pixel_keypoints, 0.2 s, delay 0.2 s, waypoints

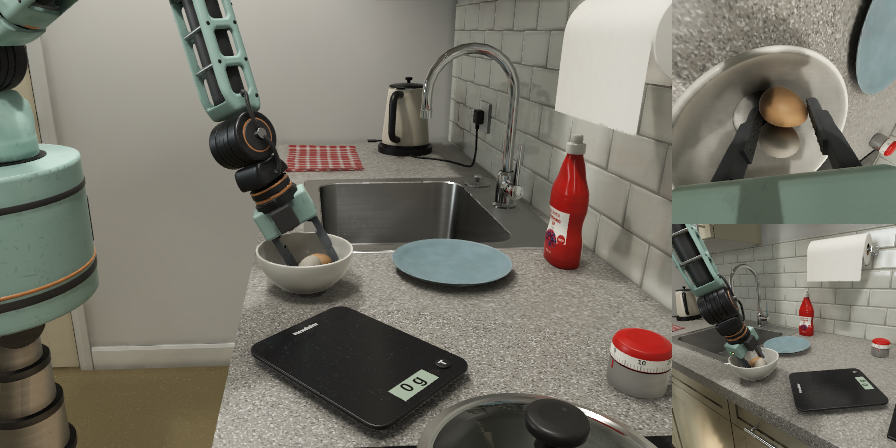R -28 70 904, 47 83 30, 88 -48 -5, 50. Camera 387, 0 -95 -32

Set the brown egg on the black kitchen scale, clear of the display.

R441442498460552498497523498
